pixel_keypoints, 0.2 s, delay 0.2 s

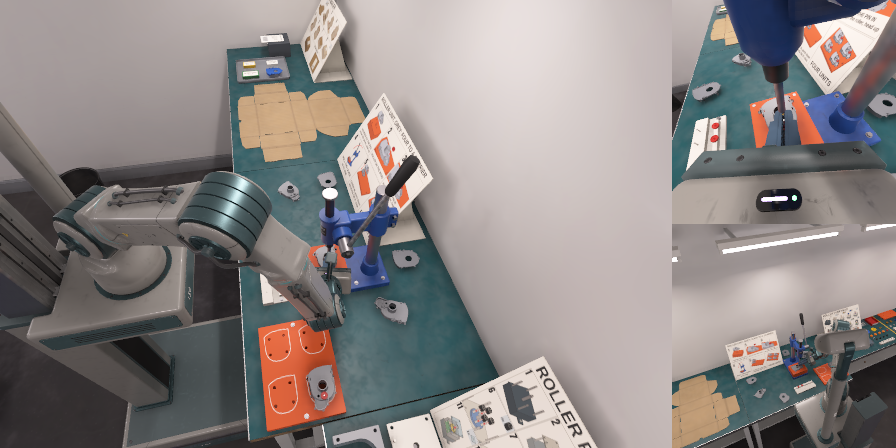R -18 99 943, 2 -38 93, 100 4 -1, 2. Camera 888, 2 -64 -77

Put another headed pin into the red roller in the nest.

R490590500485554500499554500
